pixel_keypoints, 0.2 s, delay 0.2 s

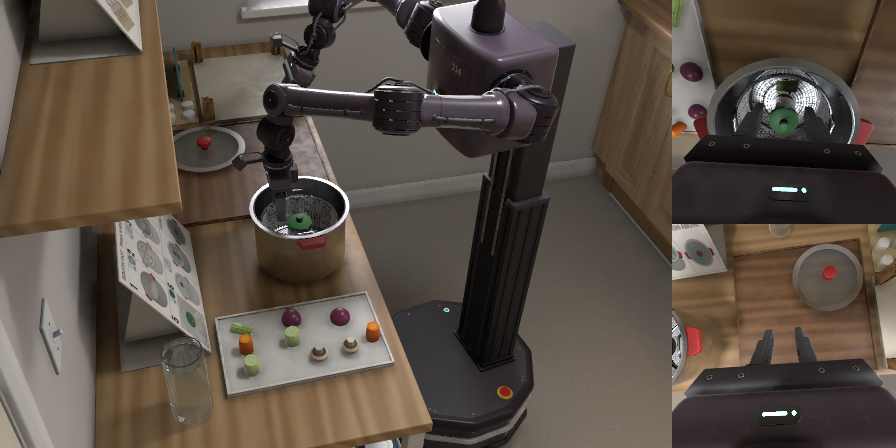R -151 -327 1969, -53 72 45, -21 -63 75, 31. L -134 -40 1755, -1 77 64, -21 -63 75, 59. Base. Camera 1263, 1 -77 -64

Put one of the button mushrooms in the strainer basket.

R465260500 L456428459453478459461506462 B500500500
